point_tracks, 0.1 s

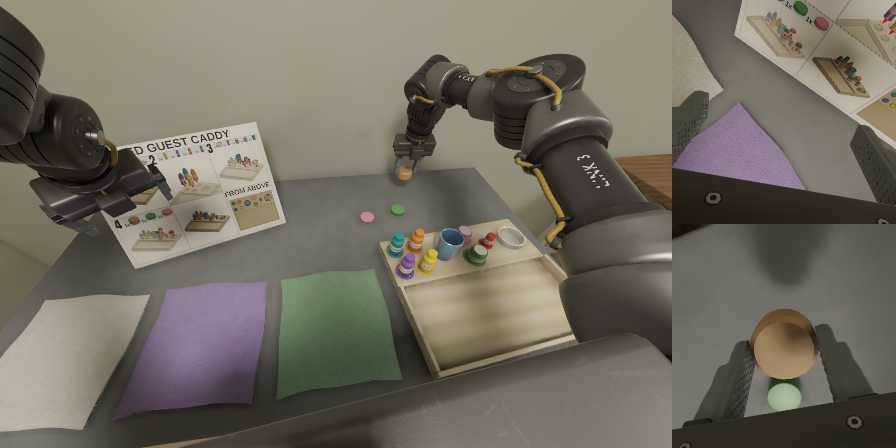R 230 -182 761, 0 54 84, 100 -1 1, 48. L -365 -26 408, -35 32 88, 69 -54 48, 110. Base. Head -11 49. Camera 554, 0 -66 -75
0: (415.3, 137.0, 0.660)
1: (394.2, 168.1, 0.760)
2: (414.7, 168.0, 0.761)
10: (90.4, 174.1, 0.303)
11: (167.6, 191.2, 0.439)
12: (85.4, 229.0, 0.377)
base: (0.000, 0.000, 0.000)
head: (-0.200, 0.850)

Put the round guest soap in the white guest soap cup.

0: (428.8, 139.8, 0.638)
1: (406.2, 171.3, 0.739)
2: (426.2, 171.9, 0.737)
10: (90.9, 174.1, 0.303)
11: (167.9, 191.2, 0.439)
12: (85.6, 229.0, 0.377)
